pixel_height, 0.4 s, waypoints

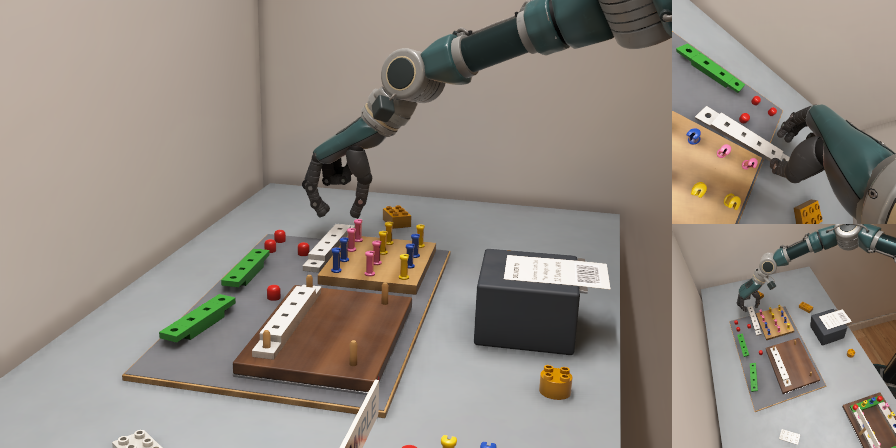R 4 385 1190, 1 100 0, -96 1 29, 34, tips 15 23 124, 23 71 125, 6 71 125, -10 40 66, -22 39 59. Base. Camera 443, 0 33 95, 100 0 0

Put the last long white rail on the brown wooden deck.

R338228025t500500500r500500499l500500500 B500500500
